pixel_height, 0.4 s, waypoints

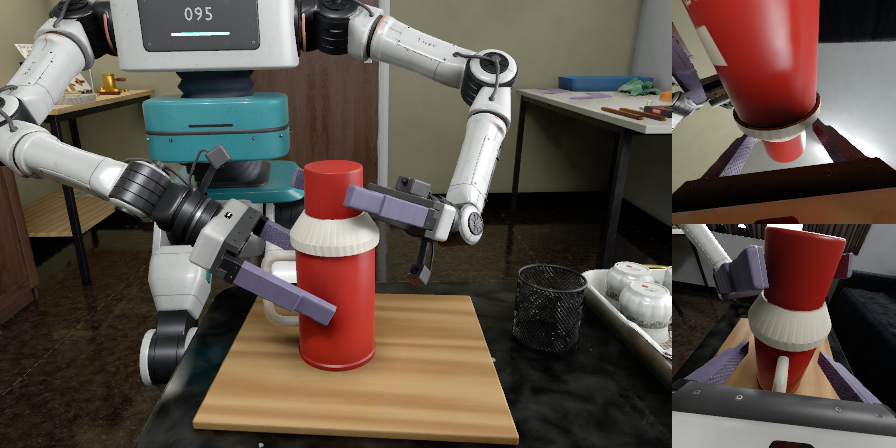R -17 283 585, 87 49 -5, -6 1 -100, 128. L -14 152 578, -74 -39 -54, 59 0 -81, 102. Base. Camera 391, -1 32 95, 100 2 0

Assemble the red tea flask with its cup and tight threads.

R273267131500500500500 L369160262500500500500 B500500500
